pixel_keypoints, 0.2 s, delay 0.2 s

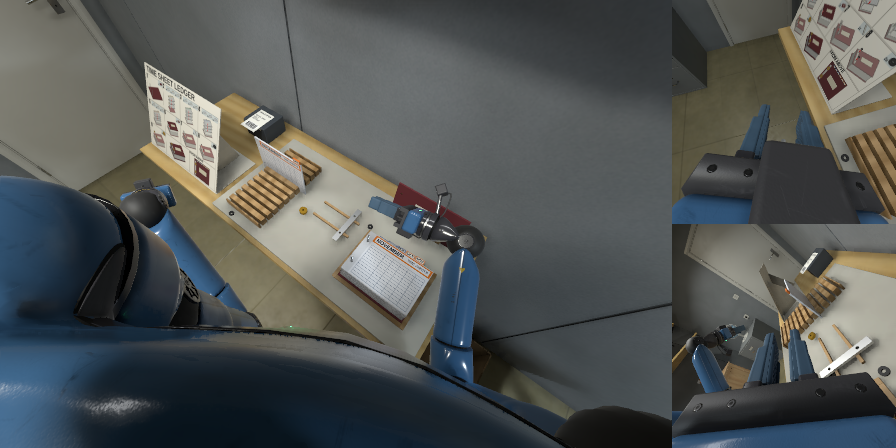R 104 -54 648, -81 -42 42, 50 -12 86, 17. L -484 -83 672, -51 -26 82, 85 -31 43, 36. Base. Head 17 60. Camera 742, 0 -50 -86

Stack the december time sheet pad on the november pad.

R538451551495431561505423545 L314465501 B500500500
